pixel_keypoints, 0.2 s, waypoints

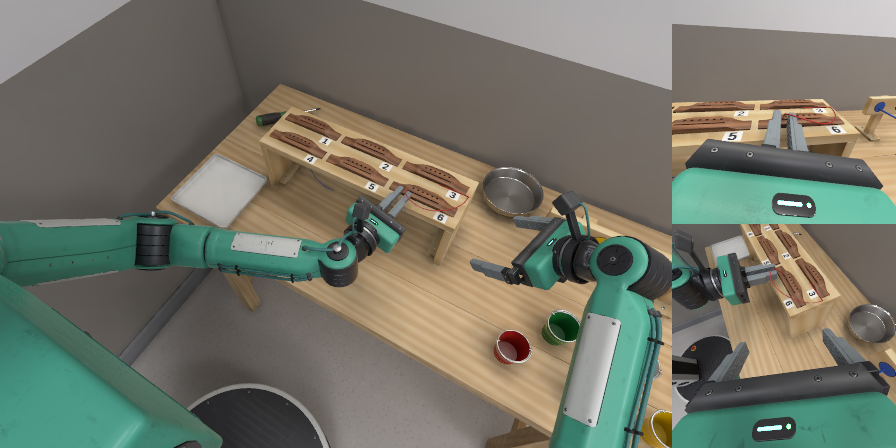R 286 34 700, -43 -11 89, 74 -61 28, 110. L 137 -60 838, 63 -64 44, 77 60 -24, 10. Camera 871, -3 -54 -84

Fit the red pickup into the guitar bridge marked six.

R727546500 L524517484565467485554453483
